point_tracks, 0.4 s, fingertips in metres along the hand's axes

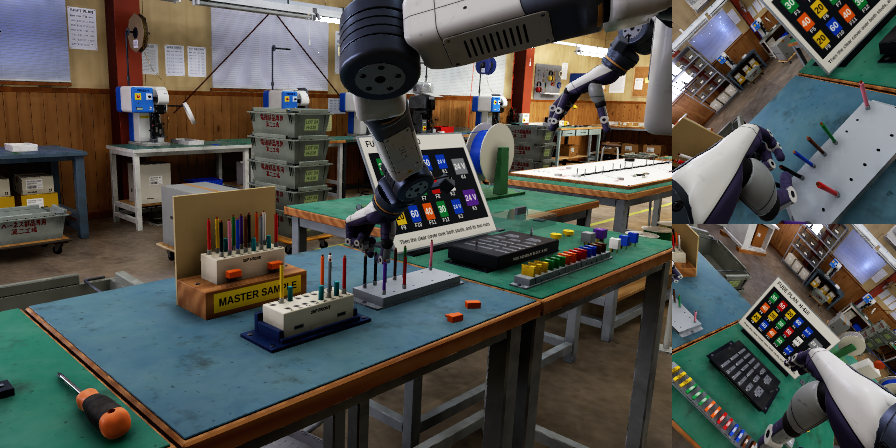R 546 -220 1364, -2 98 20, -80 -13 58, 96, tips 15 -12 123, 21 106 124, 4 106 125, -13 107 122, -28 104 102. L 72 73 1165, -6 96 28, 47 27 -84, 7, tips 17 -31 106, 18 -63 108, 6 -44 74, -10 -40 66, -21 -39 60. Base. Camera 372, 2 -98 -20
0: (583.4, 70.2, 1.339)
1: (605.5, 126.3, 1.330)
2: (552.0, 124.2, 1.397)
3 thumb: (0.015, -0.012, 0.123)
4 index: (0.021, 0.106, 0.124)
5 middle: (0.004, 0.106, 0.125)
6 ring: (-0.013, 0.107, 0.122)
7 little: (-0.028, 0.104, 0.102)
10: (377.2, 200.4, 1.132)
11: (376.0, 263.3, 1.154)
12: (368.6, 258.7, 1.177)
13 thumb: (0.017, -0.031, 0.106)
14 index: (0.018, -0.063, 0.108)
15 middle: (0.006, -0.044, 0.074)
16 ring: (-0.010, -0.040, 0.066)
17 little: (-0.021, -0.039, 0.060)
base: (0.000, 0.000, 0.000)

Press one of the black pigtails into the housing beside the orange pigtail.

0: (583.4, 70.1, 1.339)
1: (605.5, 126.2, 1.330)
2: (552.0, 124.2, 1.397)
10: (377.1, 200.3, 1.132)
11: (374.9, 262.7, 1.157)
12: (369.4, 259.2, 1.174)
13 thumb: (0.017, -0.036, 0.106)
14 index: (0.018, -0.057, 0.108)
16 ring: (-0.010, -0.041, 0.066)
